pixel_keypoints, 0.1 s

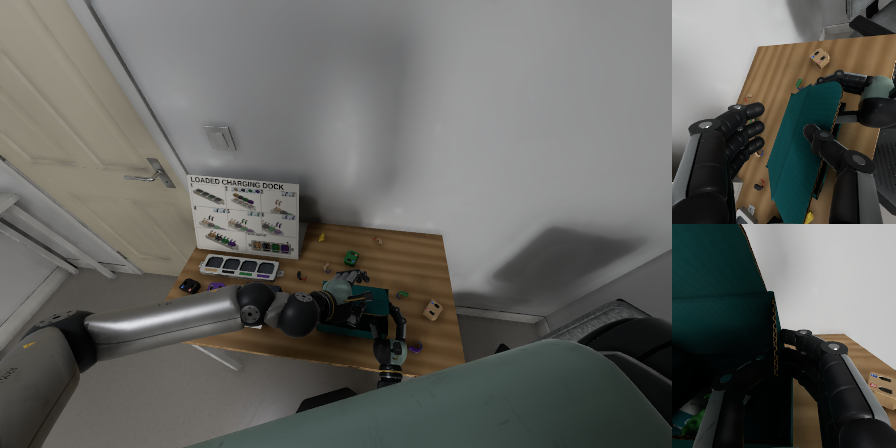R 155 257 740, 8 -82 56, 100 4 -7, 0, tips 0 -12 144, 23 3 144, 0 3 144, -23 5 146. L 60 178 640, 55 6 83, 14 98 -17, 45, tips 0 32 145, 23 -31 146, 0 -31 147, -23 -31 147. Base. Head -14 50. Camera 1648, 0 -64 -77

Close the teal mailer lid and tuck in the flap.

R552693500547626499554627499t500517491i500483490m500492496r500499500 L494631523522636521518594519t500500500i500500500m500500500r500500500
